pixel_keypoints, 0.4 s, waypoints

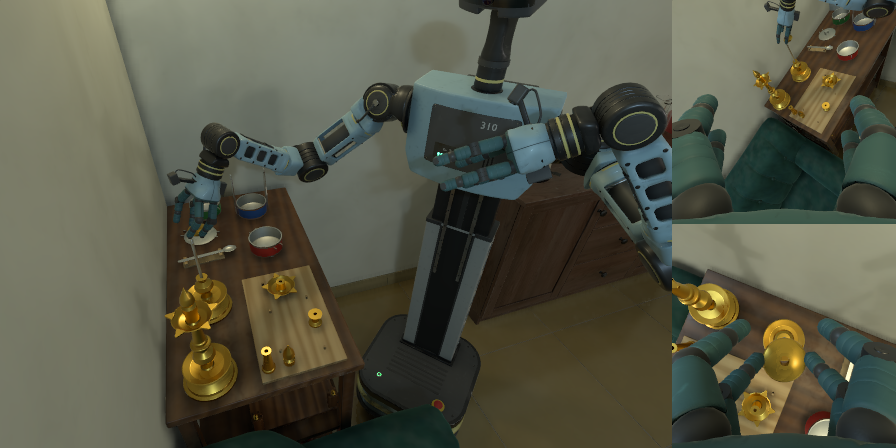R -352 4 936, -40 88 25, -66 -47 59, 58, tips 19 -37 131, 19 38 132, -19 27 134, -19 -27 133. L 190 -81 604, -82 25 52, 51 -11 86, 112, tips 19 66 131, 19 -66 131, -19 -66 131, -19 66 131. Base. Camera 867, 2 -80 -60

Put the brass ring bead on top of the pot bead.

R365446497355524500343502495t500500500i500500500m500488498r500512497 L702382499628422499608422499 B500500500
